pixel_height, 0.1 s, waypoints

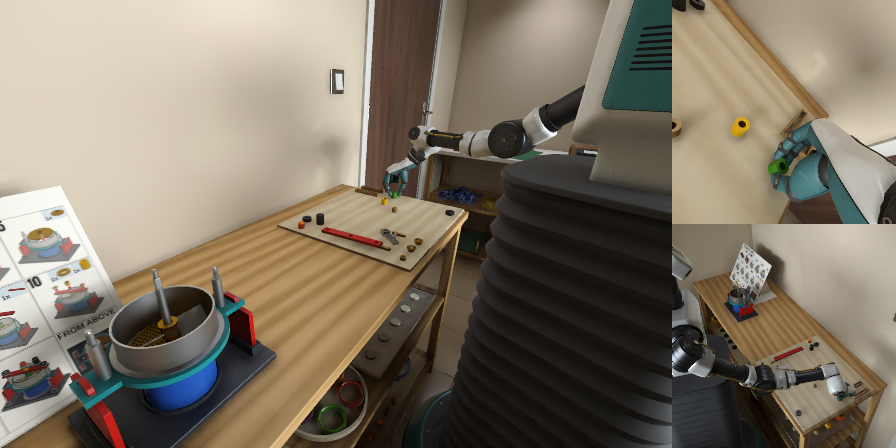R 230 392 1164, 1 100 1, -94 0 34, 15, tips 15 31 125, 24 61 126, 6 62 125, -10 40 65, -22 39 59. Base. Camera 425, 1 41 91, 100 -2 0

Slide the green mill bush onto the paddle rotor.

R394187048499501501485t501510497i499496499m500496498r500500496l501501496 B500501500
